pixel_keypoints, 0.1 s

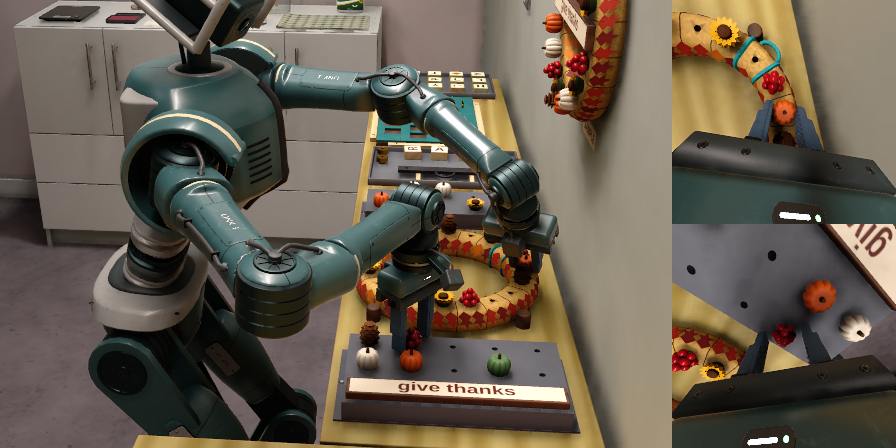R 112 165 1340, 0 90 43, -70 30 -64, 46. L 320 64 1530, 24 60 76, 87 21 -44, 31. Base. Camera 769, 0 -90 -43

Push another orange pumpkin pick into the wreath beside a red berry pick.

R578558500589652500560677500 L681497502692563506682559497 B500500500
